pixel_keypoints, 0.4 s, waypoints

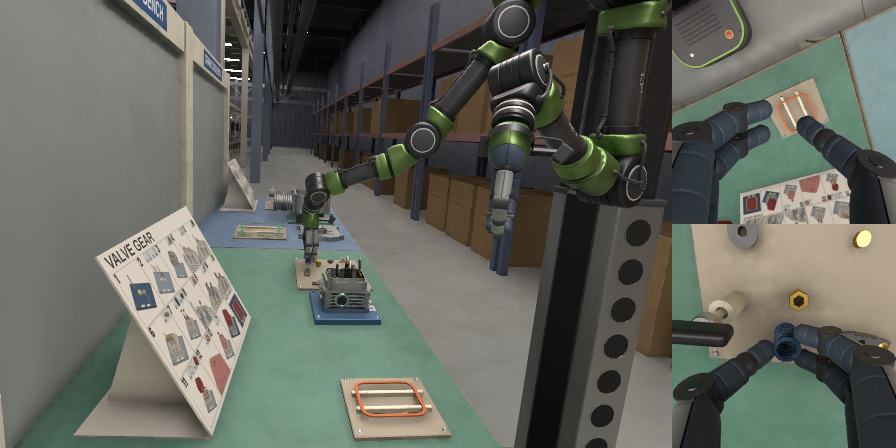R -92 95 1470, -6 98 19, 30 20 -93, 14, tips 0 -16 145, 12 16 147, -12 15 147. L 249 2 675, -6 98 19, -38 15 -91, 20, tips 0 19 145, 12 -18 146, -12 -18 147. Base. Camera 437, 6 -98 -19

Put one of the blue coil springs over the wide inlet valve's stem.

R483465397480522395482525403t500504499i500497499m500496499 L671382499660504503661499496t500500500i500500500m500500500 B500500500
